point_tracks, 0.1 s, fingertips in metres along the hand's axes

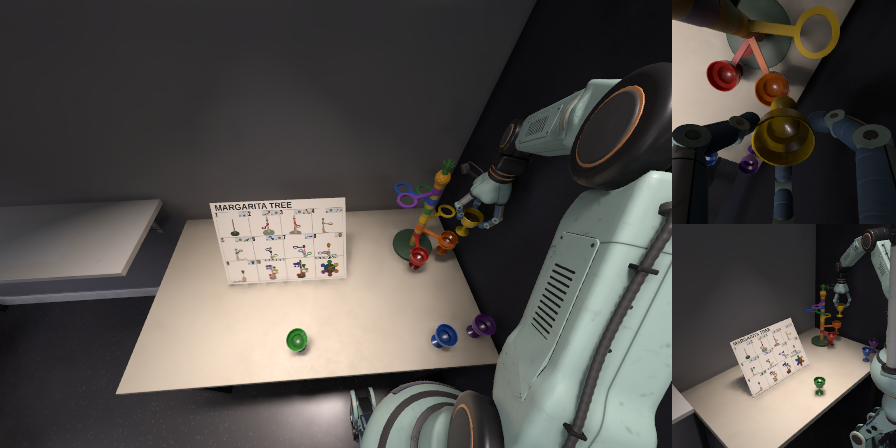R 406 -24 706, 0 62 78, 100 0 1, 53, tips 0 -35 147, 30 17 147, -30 17 147. Base. Camera 802, 0 -62 -79
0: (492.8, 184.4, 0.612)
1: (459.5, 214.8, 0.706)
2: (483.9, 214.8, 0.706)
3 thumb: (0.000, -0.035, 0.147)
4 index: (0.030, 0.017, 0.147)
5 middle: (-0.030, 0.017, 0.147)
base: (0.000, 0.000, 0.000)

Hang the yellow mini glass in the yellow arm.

0: (485.2, 170.0, 0.640)
1: (456.2, 200.2, 0.736)
2: (475.5, 201.2, 0.734)
3 thumb: (0.000, -0.029, 0.145)
4 index: (0.023, 0.013, 0.145)
5 middle: (-0.023, 0.012, 0.145)
